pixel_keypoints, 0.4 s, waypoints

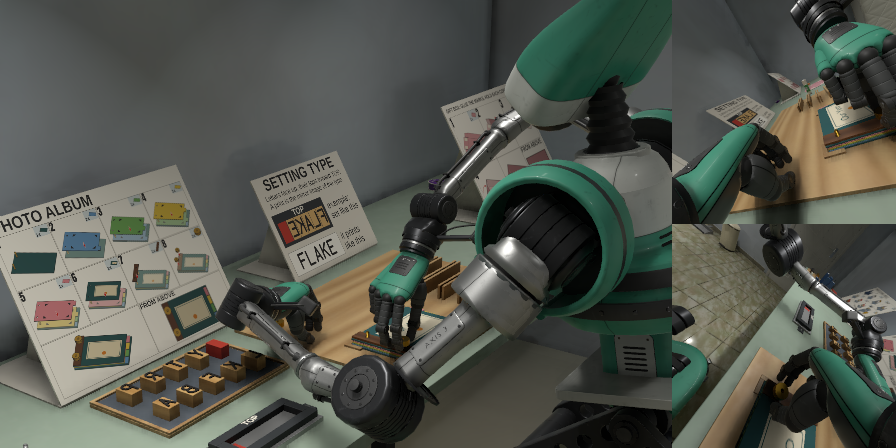R 110 187 1705, -1 95 30, -61 23 -76, 31, tips 15 24 124, 23 70 125, 6 70 125, -10 41 65, -22 40 58. L -42 182 1765, 32 70 64, -27 72 -64, 12, tips 15 -34 124, 21 -61 126, 4 -61 125, -12 -61 122, -28 -64 109. Base. Camera 1522, 0 -95 -31

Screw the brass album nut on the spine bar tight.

R566566501566660502564676500t500500500i500500500m500500500r500499501l501500501 L449596501470682498478647505t497520503i500500500m500500500l500500500 B500500500
